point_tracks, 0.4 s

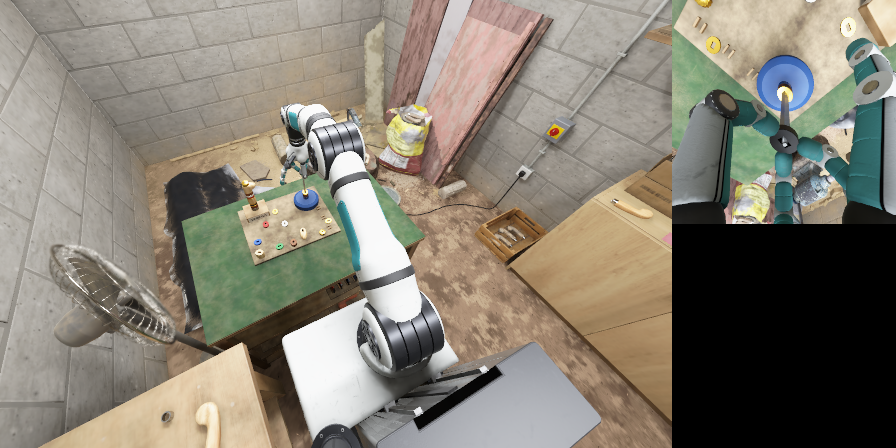R -138 -209 1019, 1 59 81, -30 -77 56, 26, tips 0 -21 132, 89 -29 145, 13 17 132, -13 17 132, -89 -29 145. Base. Camera 895, 0 -59 -81
0: (297.7, 147.9, 0.922)
1: (302.7, 175.9, 1.006)
2: (300.3, 168.5, 1.032)
3: (0.000, -0.021, 0.132)
4: (0.089, -0.029, 0.145)
5: (0.013, 0.017, 0.132)
6: (-0.013, 0.017, 0.132)
7: (-0.089, -0.029, 0.145)
base: (0.000, 0.000, 0.000)

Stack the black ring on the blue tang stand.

0: (298.5, 153.9, 0.945)
1: (303.0, 179.6, 1.034)
2: (301.3, 174.7, 1.051)
3: (0.000, -0.017, 0.130)
5: (0.010, 0.014, 0.130)
6: (-0.010, 0.014, 0.130)
